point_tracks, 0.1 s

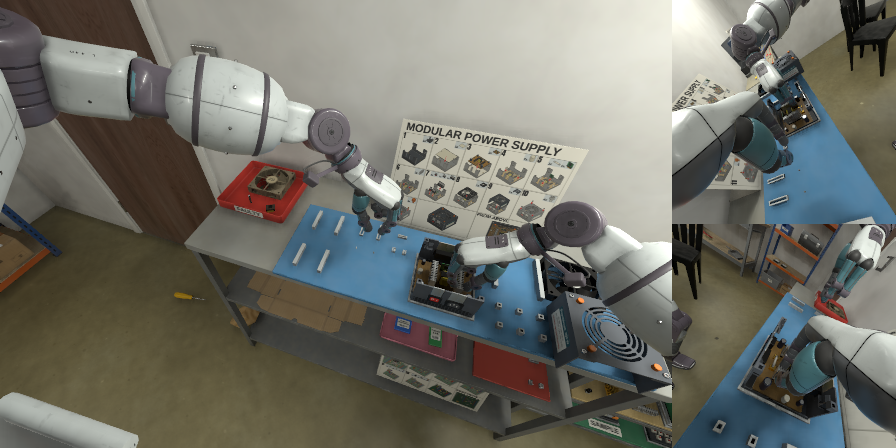R 297 139 684, -8 70 71, -95 -27 16, 0, tips 24 45 153, 24 74 155, 9 56 79. L 92 7 679, 4 67 74, -97 -16 19, 2, tips 22 -42 153, 24 -75 155, 9 -54 93. Base. Head 14 48. Camera 1518, 0 -67 -75
0: (483.8, 250.0, 0.599)
1: (465.5, 283.5, 0.683)
2: (456.9, 280.9, 0.686)
3: (0.024, 0.045, 0.153)
4: (0.024, 0.074, 0.155)
5: (0.009, 0.056, 0.079)
10: (378.1, 186.7, 0.589)
11: (369.6, 225.0, 0.681)
12: (378.9, 226.6, 0.676)
13: (0.022, -0.042, 0.153)
14: (0.024, -0.075, 0.155)
15: (0.009, -0.054, 0.093)
base: (0.000, 0.000, 0.000)
head: (0.250, 0.843)

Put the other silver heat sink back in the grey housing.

0: (483.8, 250.4, 0.599)
1: (465.4, 283.8, 0.683)
2: (456.7, 281.0, 0.687)
3: (0.024, 0.056, 0.150)
4: (0.025, 0.063, 0.151)
5: (0.009, 0.056, 0.078)
10: (378.1, 186.8, 0.589)
11: (369.6, 225.2, 0.680)
12: (379.1, 226.7, 0.676)
